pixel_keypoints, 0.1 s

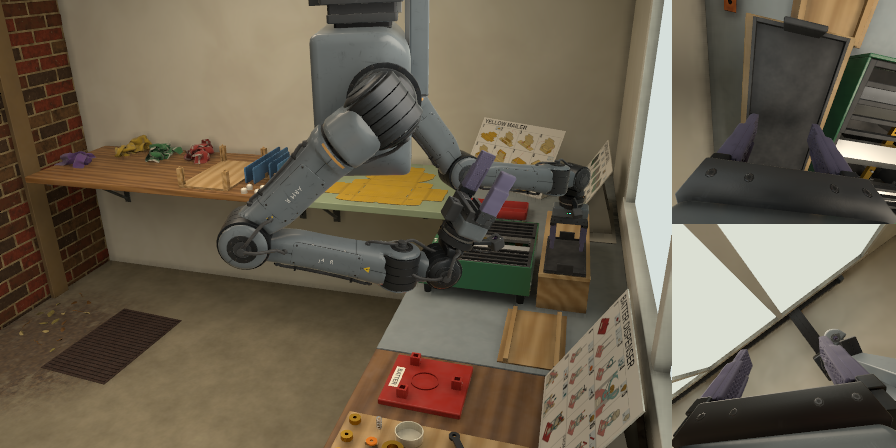R 278 -96 1085, 41 -84 -37, -10 -44 89, 94. L 673 60 1812, 4 92 38, -94 -9 33, 70. Base. Camera 932, -5 -92 -38

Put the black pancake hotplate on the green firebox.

R624502500 L732473500712528500744533500
